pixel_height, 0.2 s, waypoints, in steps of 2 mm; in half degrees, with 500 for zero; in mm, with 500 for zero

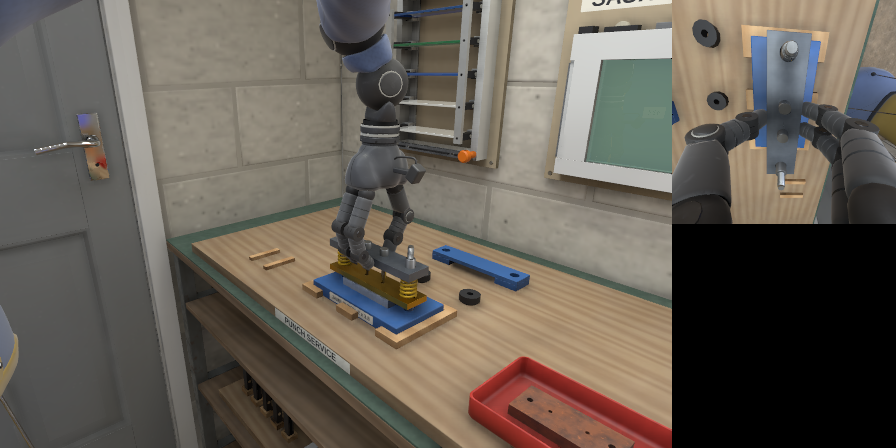R 59 290 682, -3 100 -2, -79 -4 -62, 38, tips 0 -31 176, 15 29 178, -15 30 178. Camera 1170, -1 34 94, 100 2 0

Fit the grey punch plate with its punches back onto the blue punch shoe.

R374250439501500499510t500495500i500506500m500506500
